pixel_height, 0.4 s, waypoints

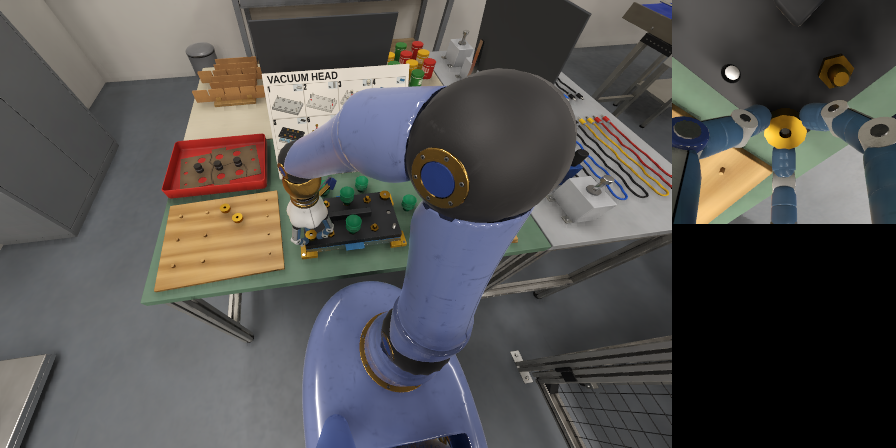R -65 571 335, 0 100 0, 40 0 -92, 25, tips 0 -19 146, 18 11 146, -18 10 146. Base. Head -9 57. Camera 635, 0 84 54, 100 0 0

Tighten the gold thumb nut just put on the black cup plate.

R310233065500574500485t500509496i487493494m511493494 B500500500 E500499
